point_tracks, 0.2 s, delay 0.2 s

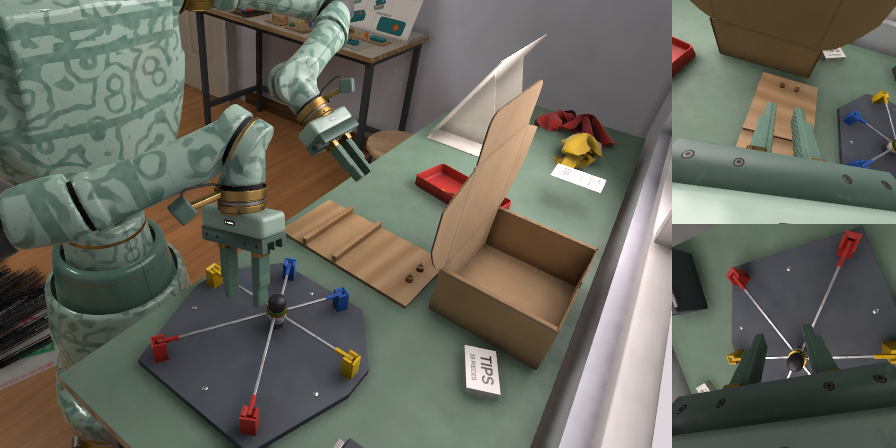R -126 95 645, -2 96 28, -84 -17 52, 44. L 46 -100 865, 62 79 0, -57 45 -69, 20. Base. Camera 596, 9 -79 -60
0: (241.3, 207.9, 0.612)
1: (261.8, 296.8, 0.629)
2: (228.5, 285.7, 0.662)
10: (320.2, 119.5, 0.866)
11: (354.0, 173.8, 0.852)
12: (365.3, 166.0, 0.879)
base: (0.000, 0.000, 0.000)

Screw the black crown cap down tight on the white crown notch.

0: (213.3, 210.9, 0.602)
1: (244.7, 299.9, 0.611)
2: (203.6, 298.4, 0.632)
10: (320.1, 119.4, 0.865)
11: (354.0, 173.7, 0.851)
12: (365.3, 165.9, 0.879)
